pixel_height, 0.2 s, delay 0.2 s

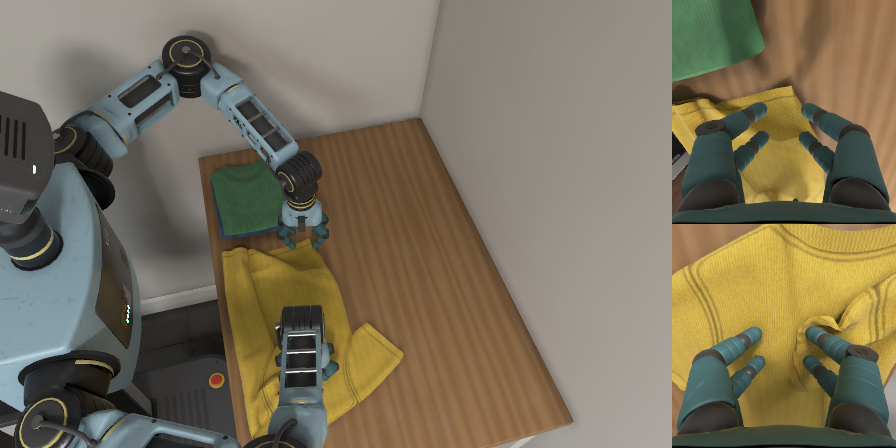R -50 1013 351, 0 100 0, -97 0 -25, 44, tips 18 -30 131, 19 30 131, -19 30 131, -19 -30 131. L -66 966 641, 0 100 0, 100 0 4, 35, tips 18 25 131, 19 -25 131, -19 -26 131, -19 25 131. Base. Camera 1033, 0 82 57, 100 -1 0

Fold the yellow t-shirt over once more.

R307370019500500500501t500500500i500500500m500500500r500499499 L304237062500494500499t500500500i500500500m500500500r500500500 B500500500
